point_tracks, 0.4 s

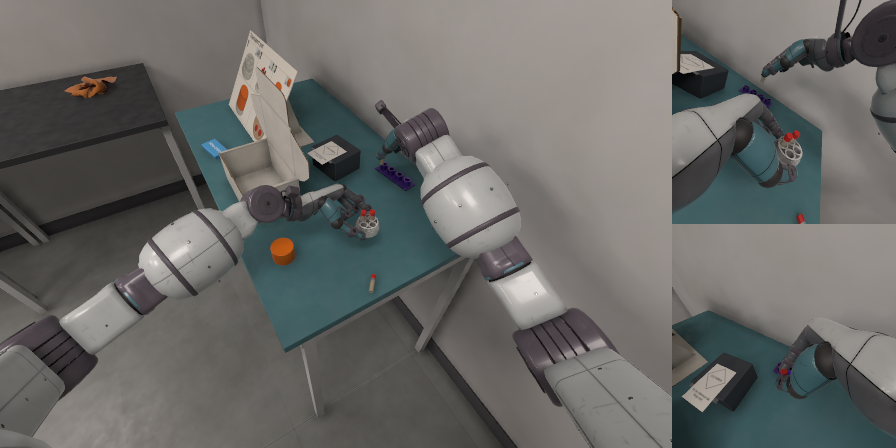R 134 -199 878, -43 27 86, 64 -58 51, 0, tips 20 45 153, 24 72 155, 9 54 80. L 69 -2 786, 80 58 15, -38 69 -62, 32, tips 21 -22 153, 22 -92 154, 9 -56 78. Base. Head 7 48. Camera 676, 0 -66 -75
0: (411.5, 128.1, 0.775)
1: (381.6, 152.6, 0.873)
2: (385.7, 149.2, 0.883)
3: (0.020, 0.045, 0.153)
4: (0.024, 0.072, 0.155)
5: (0.009, 0.054, 0.080)
10: (323.6, 193.3, 0.767)
11: (359.3, 229.4, 0.770)
12: (366.1, 214.9, 0.802)
13: (0.021, -0.022, 0.153)
14: (0.022, -0.092, 0.154)
15: (0.009, -0.056, 0.078)
base: (0.000, 0.000, 0.000)
head: (0.130, 0.845)

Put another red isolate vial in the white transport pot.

0: (410.5, 142.6, 0.684)
1: (374.8, 171.9, 0.772)
2: (377.9, 167.3, 0.784)
3: (0.023, 0.056, 0.150)
4: (0.026, 0.062, 0.151)
5: (0.009, 0.055, 0.078)
10: (323.4, 193.3, 0.767)
11: (360.2, 227.1, 0.774)
12: (364.9, 217.0, 0.797)
13: (0.024, -0.057, 0.144)
14: (0.027, -0.058, 0.145)
head: (0.128, 0.845)
